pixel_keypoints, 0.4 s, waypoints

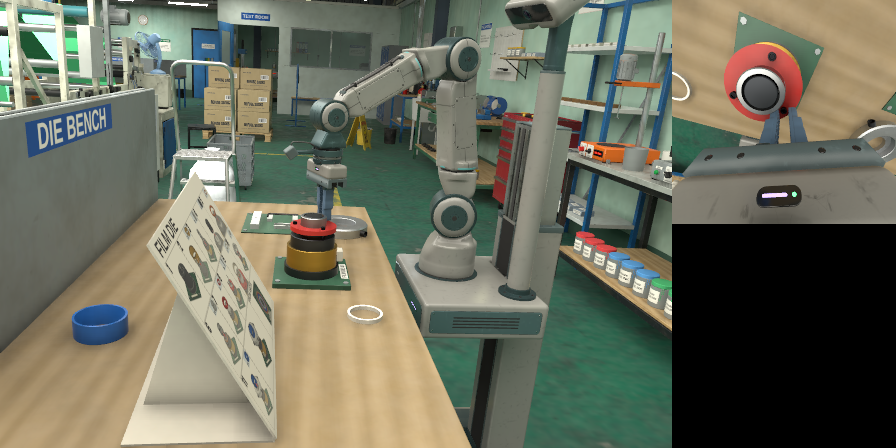R -27 -23 1270, -5 96 28, -47 -27 84, 13. Base. Camera 471, 6 -96 -28

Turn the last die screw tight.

R489407502493486508480482496 B500500500
